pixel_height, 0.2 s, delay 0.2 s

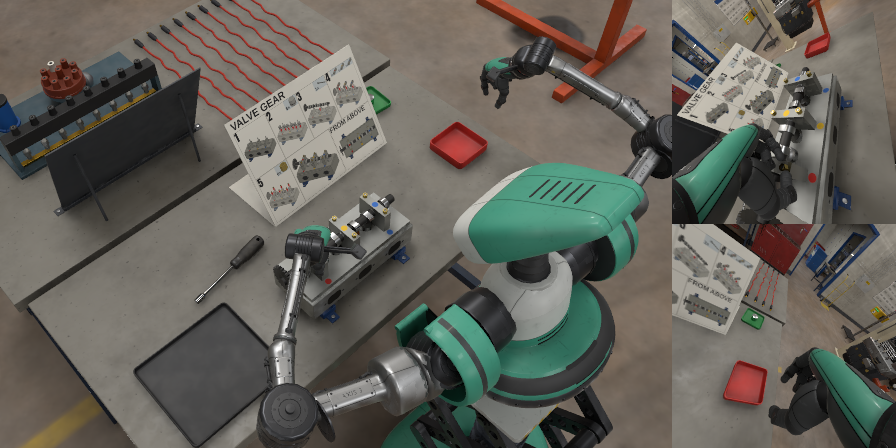R 364 1153 1265, 0 100 0, -43 1 90, 22, tips 15 21 124, 16 72 125, 6 44 74, -10 40 66, -21 39 60. L -55 1250 846, 0 100 -1, -9 -1 -100, 7, tips 18 -31 106, 18 -63 108, 6 -43 74, -10 -41 66, -21 -39 60. Base. Camera 1404, -1 80 61, 100 2 0

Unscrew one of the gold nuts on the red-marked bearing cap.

R491096251t500500500i500500500m500500500r500500500l500500500 L321261154501595498499t500498500i500502500m500500500r500500500l500500500 B500500500
